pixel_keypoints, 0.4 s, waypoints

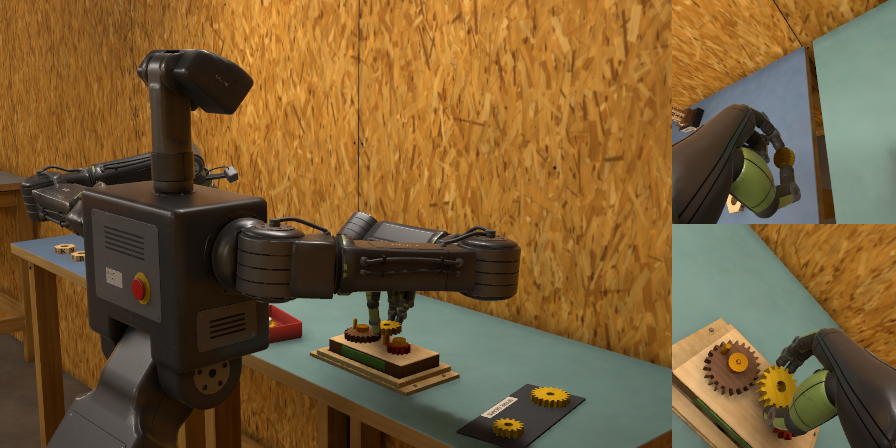R 95 187 1654, 3 97 23, 58 -20 79, 47, tips 15 15 124, 24 78 125, 6 76 125, -10 42 56, -22 42 51. L -254 39 1990, 0 98 19, -47 17 -87, 10, tips 18 -29 106, 18 -64 108, 7 -45 63, -10 -43 56, -22 -42 51. Base. Camera 1453, 0 -98 -20

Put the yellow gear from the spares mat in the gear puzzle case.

R548572503541669506556656499t500514498i499492499m500493498r500500500l501499501 L386446500385525502390523498t500494497i502509496m500500500r500501500l501501500 B500500500
